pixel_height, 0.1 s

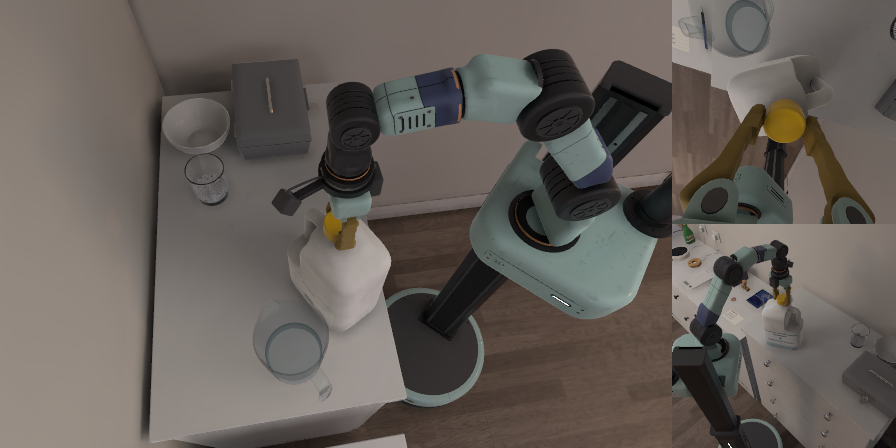R 31 562 315, 0 100 0, -21 0 98, 46. Camera 832, 4 87 49, 100 -4 0

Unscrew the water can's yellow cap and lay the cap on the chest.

R339223267500454500490
